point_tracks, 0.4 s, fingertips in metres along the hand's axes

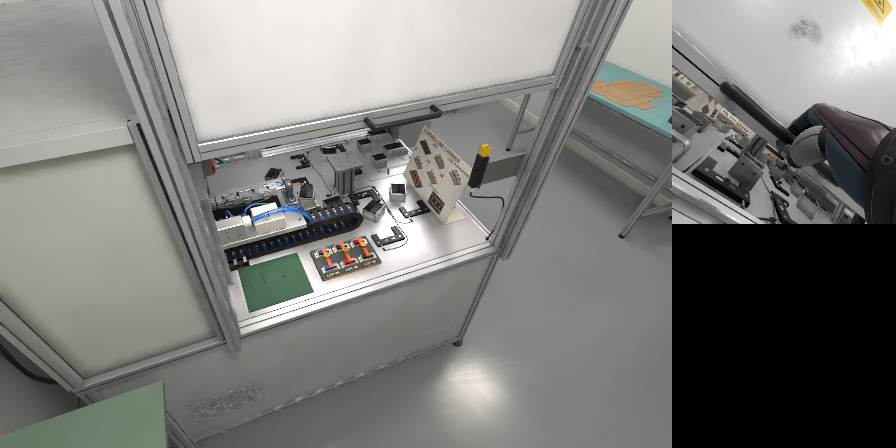R -83 -655 2294, 32 93 -19, 20 -27 -94, 0, tips 13 43 100, 15 49 105, 3 42 104, -10 46 102, -25 55 93. Base. Camera 1252, 0 -72 -69
0: (315.3, 98.0, 2.317)
1: (321.1, 116.0, 2.304)
2: (321.6, 114.2, 2.285)
3 thumb: (0.013, 0.043, 0.100)
4 index: (0.015, 0.049, 0.105)
5 middle: (0.003, 0.042, 0.104)
6 ring: (-0.010, 0.046, 0.102)
7 little: (-0.025, 0.055, 0.093)
base: (0.000, 0.000, 0.000)

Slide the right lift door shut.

0: (315.7, 111.3, 2.381)
1: (321.3, 128.9, 2.368)
2: (321.8, 127.3, 2.349)
3 thumb: (0.016, 0.057, 0.092)
4 index: (0.016, 0.031, 0.098)
5 middle: (0.003, 0.038, 0.102)
6 ring: (-0.010, 0.044, 0.101)
7 little: (-0.023, 0.047, 0.091)
